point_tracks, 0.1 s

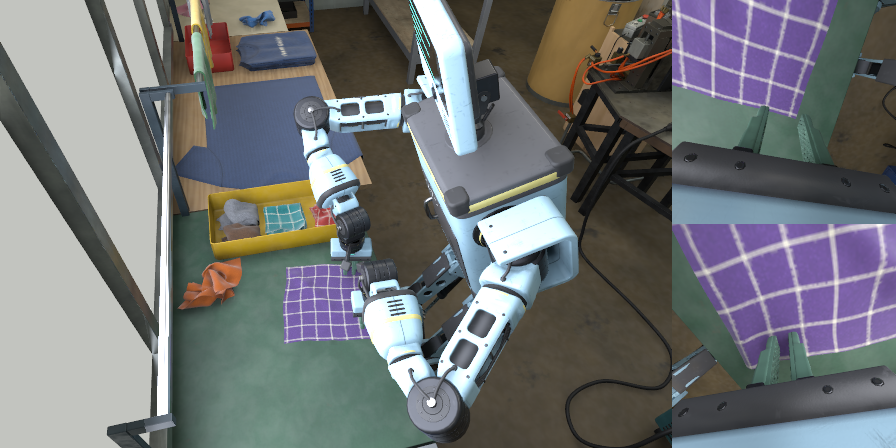R 40 135 1315, -2 67 74, -100 1 -3, 13. L 92 253 1157, -2 67 75, 99 -7 9, 38. Base. Camera 1086, 2 -66 -75
0: (350.4, 243.2, 1.226)
1: (354.2, 269.1, 1.315)
2: (342.9, 269.3, 1.314)
10: (374.7, 296.1, 1.068)
11: (381.8, 320.4, 1.160)
12: (359.7, 322.5, 1.155)
base: (0.000, 0.000, 0.000)

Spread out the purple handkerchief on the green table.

0: (347.9, 243.6, 1.227)
1: (351.8, 269.5, 1.317)
2: (340.5, 269.6, 1.316)
10: (374.6, 296.1, 1.068)
11: (381.7, 320.4, 1.160)
12: (359.6, 322.5, 1.155)
